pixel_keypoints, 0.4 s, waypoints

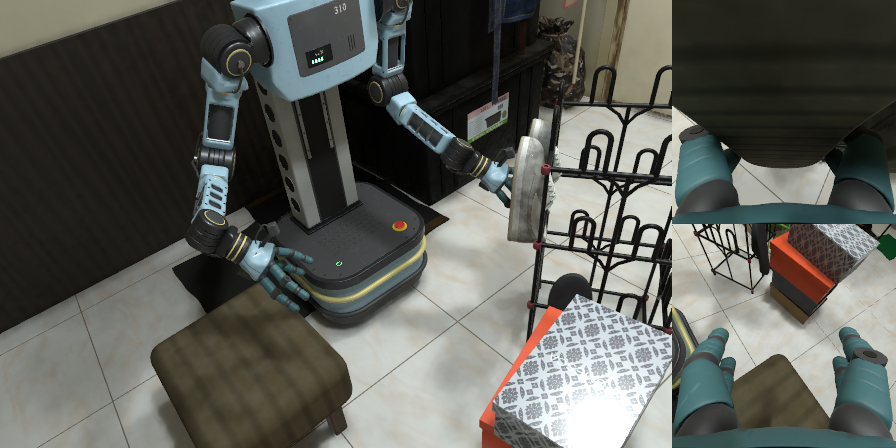R -74 123 1030, 83 50 24, -2 46 -89, 112, tips 19 -66 131, 19 66 131, -19 66 131, -19 -66 131. L 510 -75 1291, 86 51 -1, -36 60 -72, 70, tips 19 40 131, 19 -46 132, -19 -46 131, -19 42 131. Camera 1260, -17 -77 -62

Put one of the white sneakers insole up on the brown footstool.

R415545500467564492462609509t500512503i500481504m500481504r500519504 L648409490685455495688433486t500473494i500536495m500542492r500458489
